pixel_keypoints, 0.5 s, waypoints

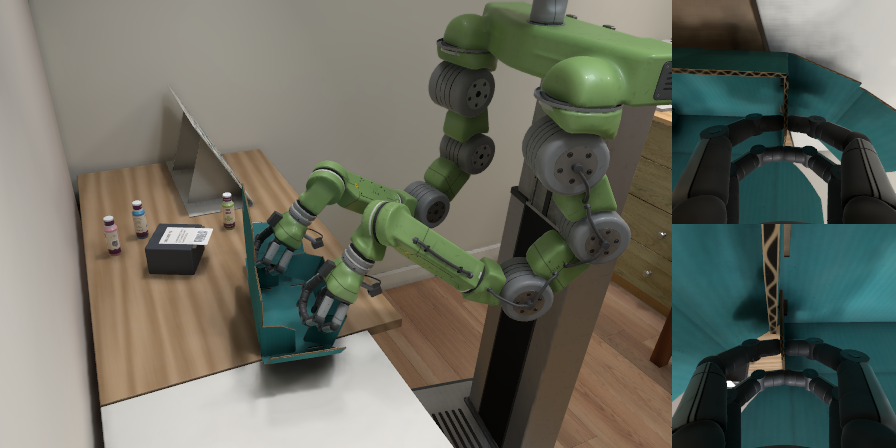R -176 97 1239, -63 74 24, 26 49 -83, 0, tips 19 -8 129, 18 7 129, -18 5 129, -18 -5 129. L -55 190 1064, -59 76 28, 25 49 -83, 0, tips 18 8 130, 18 -6 130, -18 -5 129, -18 5 129. Base. Camera 773, 2 -87 -50

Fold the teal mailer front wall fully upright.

R453509503421564503422571503t500512492i500480487m500482487r500518486 L484594500462671511461661511t500488492i500519487m500517488r500482488 B500500500
